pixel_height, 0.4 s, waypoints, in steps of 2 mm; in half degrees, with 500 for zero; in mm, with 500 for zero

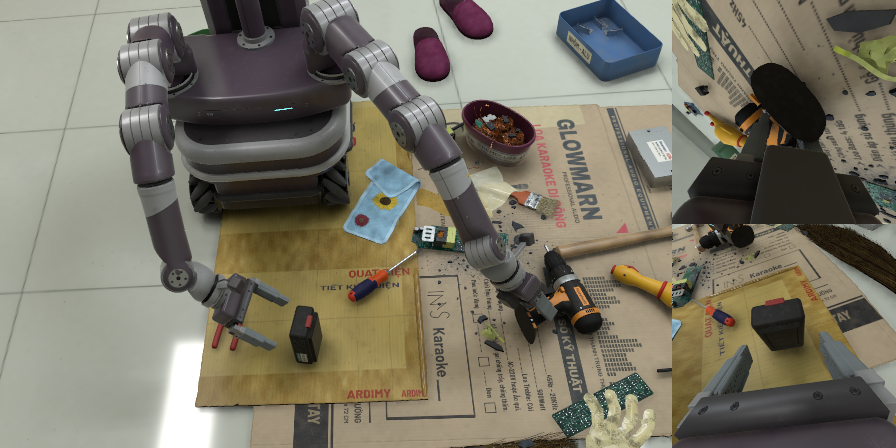R -233 1225 754, 76 64 -15, -20 0 -98, 94. L 312 1285 792, 56 82 -10, -55 46 70, 40. Camera 1335, -7 77 63, 100 9 0

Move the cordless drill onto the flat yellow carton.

R274321055500500500500 L523295052502499500490
